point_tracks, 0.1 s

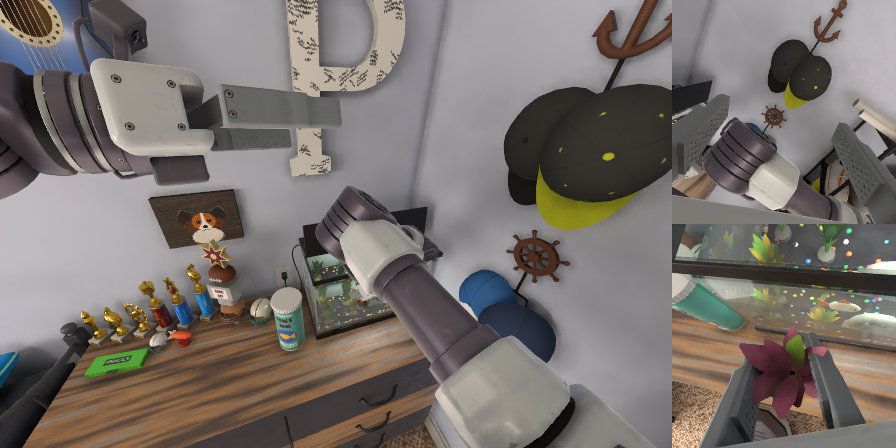R 70 222 729, -40 47 79, 76 -31 57, 38. L -39 -100 235, 84 -20 51, 54 13 -83, 104. Camera 828, 0 -87 -49
0: (376.6, 281.5, 0.635)
1: (350.2, 295.5, 0.713)
2: (362.7, 286.9, 0.746)
10: (155.1, 125.9, 0.174)
11: (327.7, 110.9, 0.184)
12: (278.0, 138.6, 0.287)

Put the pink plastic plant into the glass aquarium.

0: (389.1, 266.8, 0.622)
1: (363.0, 281.8, 0.706)
2: (373.8, 275.4, 0.732)
10: (155.3, 126.0, 0.174)
11: (327.9, 111.1, 0.184)
12: (278.1, 138.6, 0.287)
